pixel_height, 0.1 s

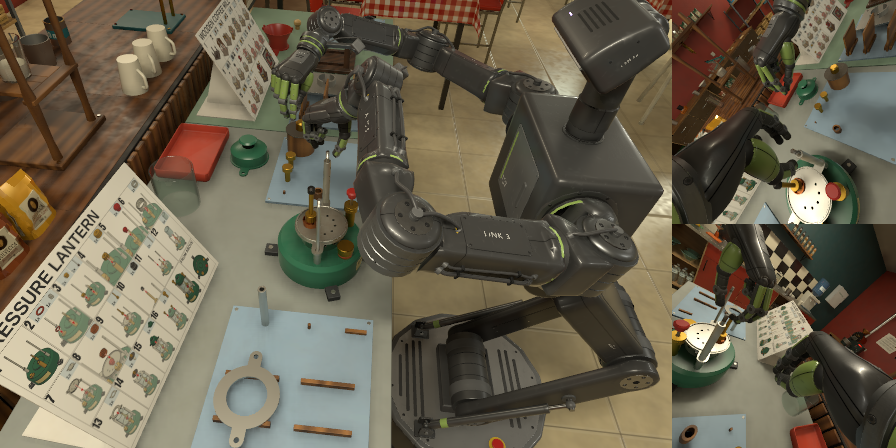R -73 556 904, -18 92 -34, -43 -38 -81, 0, tips 15 42 123, 24 50 125, 6 50 125, -10 41 60, -21 40 55. L 10 552 778, -4 100 2, 77 4 -64, 33, tips 15 -23 124, 23 -70 125, 6 -71 125, -10 -40 66, -21 -39 60. Base. Camera 808, 4 71 71, 100 -5 0

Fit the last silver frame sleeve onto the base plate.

R290112252500500500501t501503499i500499500m500499500r500500500l500501500 L314150263500494500501t500500500i500500500m500499500r500500500l500500500 B500500500
